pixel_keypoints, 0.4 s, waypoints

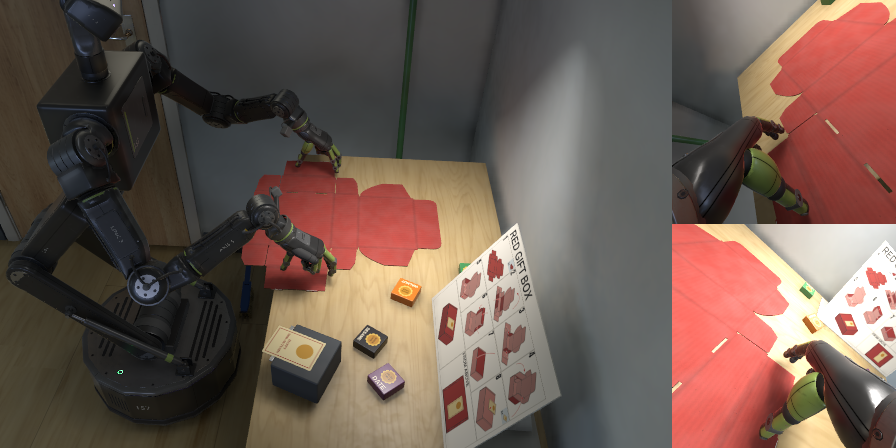R -71 110 1472, -6 73 69, 100 6 2, 96, tips 15 -12 123, 23 106 124, 6 105 125, -10 40 66, -21 39 59. L -56 -176 1795, -7 74 67, -99 -11 2, 96, tips 15 12 123, 23 -106 124, 6 -104 126, -10 -40 66, -22 -39 60. Base. Camera 1888, 2 -74 -67

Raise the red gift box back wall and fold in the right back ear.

R483519485464575483509561493t500500500i500500500m500501500r500499501l500500500 L471380470451424476489435466t500500500i501500500m500498499r500500500l500500501 B500500500
